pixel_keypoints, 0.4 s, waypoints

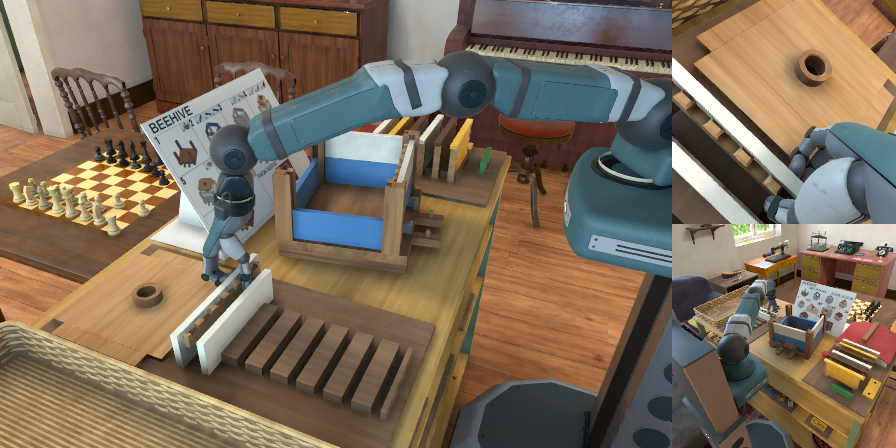R -153 102 885, 47 85 25, -80 29 53, 12, tips 18 47 121, 23 73 96, 5 76 102. Base. Camera 611, 0 -85 -53

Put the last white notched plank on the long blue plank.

R385484535426566537418571530t504519489i500498501m500498500 B500500500
